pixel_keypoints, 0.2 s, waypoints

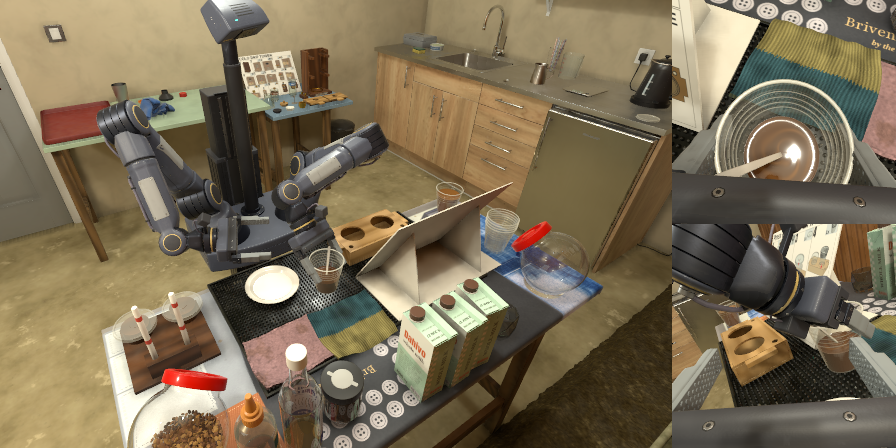R -185 36 1019, 98 -4 18, 15 74 -65, 110. L -17 119 1018, 49 87 6, -67 42 -61, 87. Base. Camera 782, 0 -82 -58

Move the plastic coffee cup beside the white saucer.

R382522500428492500430548500 L468512508479584511503555508 B500500500
